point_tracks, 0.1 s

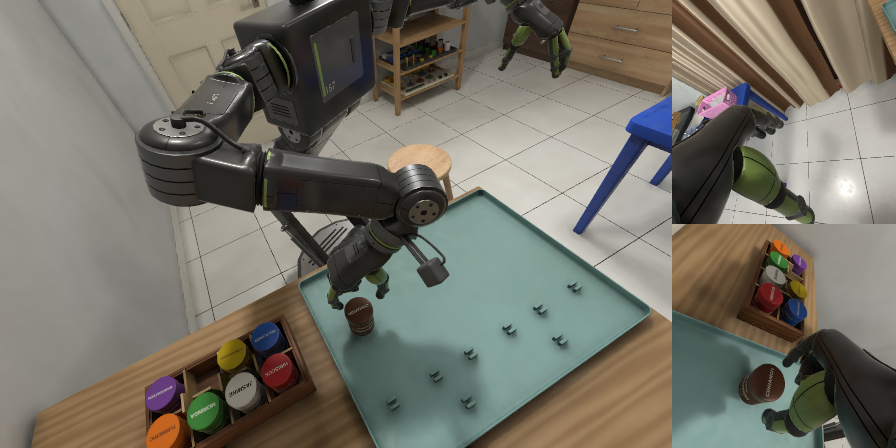R 40 130 534, 17 66 73, -97 26 -1, 38, tips 15 10 124, 15 83 125, 6 44 74, -10 40 66, -21 39 60. L 456 -367 730, 16 67 73, -77 -38 52, 96, tips 15 12 123, 21 -106 124, 4 -106 125, -13 -107 122, -28 -104 102. Base. Camera 570, -17 -67 -73
0: (348.9, 257.7, 0.447)
1: (374.5, 293.5, 0.535)
2: (341.9, 302.4, 0.534)
3: (0.015, 0.010, 0.124)
4: (0.015, 0.083, 0.125)
5: (0.006, 0.044, 0.074)
6: (-0.010, 0.040, 0.066)
7: (-0.021, 0.039, 0.060)
10: (544.8, 8.2, 0.643)
11: (502.3, 64.9, 0.760)
12: (555.9, 70.7, 0.700)
13: (0.015, 0.012, 0.123)
14: (0.021, -0.106, 0.124)
15: (0.004, -0.106, 0.125)
16: (-0.013, -0.107, 0.122)
17: (-0.028, -0.104, 0.102)
base: (0.000, 0.000, 0.000)

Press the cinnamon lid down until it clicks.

0: (349.8, 256.3, 0.449)
1: (374.1, 289.9, 0.540)
2: (343.3, 303.4, 0.533)
4: (0.015, 0.082, 0.125)
7: (-0.021, 0.039, 0.059)
10: (544.8, 8.3, 0.643)
11: (502.4, 65.0, 0.760)
12: (556.0, 70.7, 0.700)
